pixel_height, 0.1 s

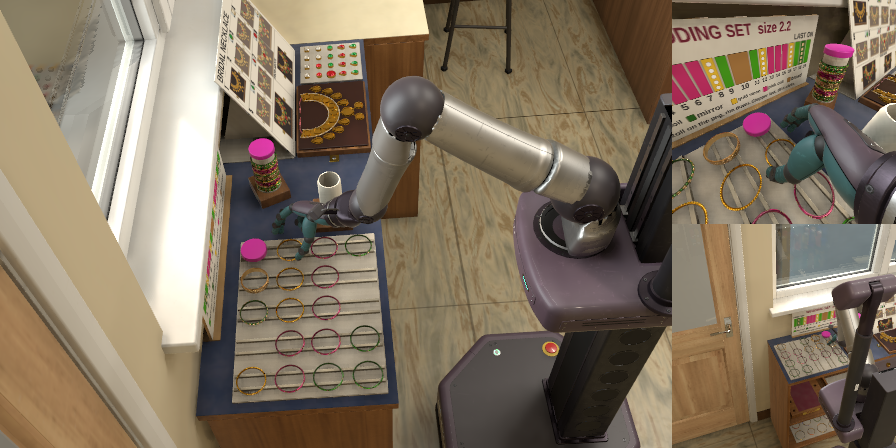R -184 1251 947, -50 82 -27, -57 -7 82, 68, tips 15 5 124, 23 88 126, 6 89 125, -10 40 66, -21 39 59. Base. Camera 1297, -5 78 62, 100 6 0

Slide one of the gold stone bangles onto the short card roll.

R289246028500500500499t500502500i500498500m500498500r500500499l500500500
